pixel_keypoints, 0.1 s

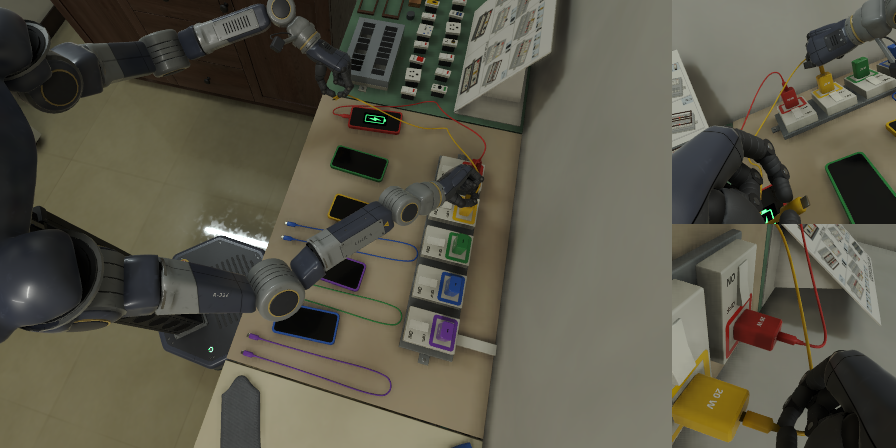R 339 -67 872, 89 35 29, 26 -92 30, 0, tips 16 41 105, 20 50 106, 6 45 63, -11 43 56, -22 42 51. L 8 -329 960, 17 69 70, -92 -14 37, 2, tips 19 -33 108, 22 -54 108, 7 -46 62, -10 -43 56, -22 -42 51. Base. Camera 920, -4 -36 -93

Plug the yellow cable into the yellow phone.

R601434512640471514641455516t506522484i505480484m500500500r500500500l500500500 L495239501500309499505310502t501488493i499511492m500500500r500500500l501499499 B500500500
